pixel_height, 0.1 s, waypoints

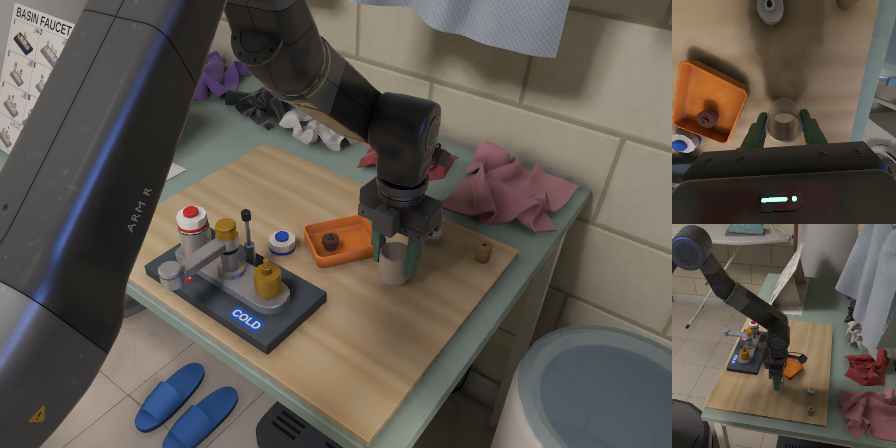R 92 562 636, 0 100 0, 79 0 -61, 46. Base. Camera 619, 0 61 79, 100 -1 0

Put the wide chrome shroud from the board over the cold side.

R384244092500500500492 B500501500
